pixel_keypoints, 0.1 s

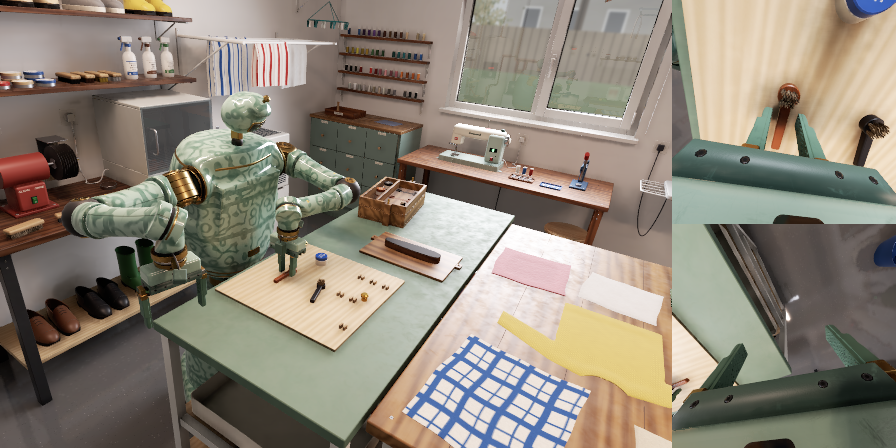R -347 187 927, -6 91 42, -71 26 -65, 110. L -158 149 1381, -7 91 42, 83 28 -48, 33. Base. Camera 757, 7 -90 -42

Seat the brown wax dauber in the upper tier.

R335555500 L451520502 B500500500
